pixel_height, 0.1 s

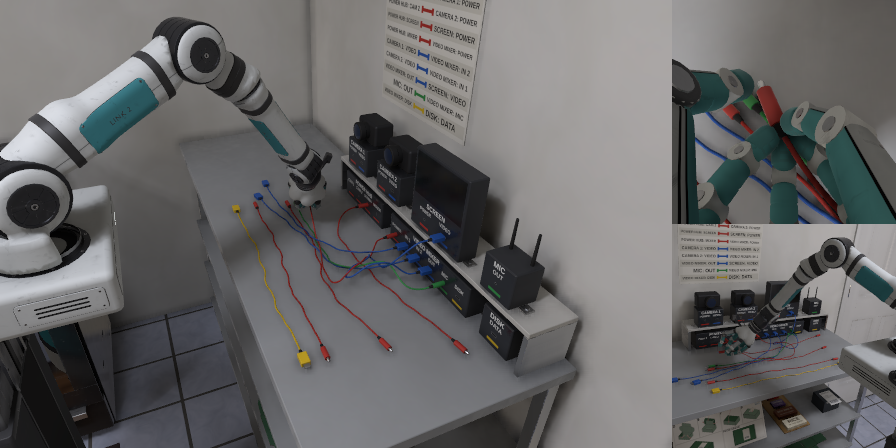R -80 692 1233, -2 74 67, 2 67 -74, 28, tips 0 -44 147, 10 -4 147, 7 9 148, -6 9 148, -10 -4 147. Base. Camera 755, 0 53 85, 100 0 0

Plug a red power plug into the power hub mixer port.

R304194083500509500496i494503497m497498498r502497498l506502497
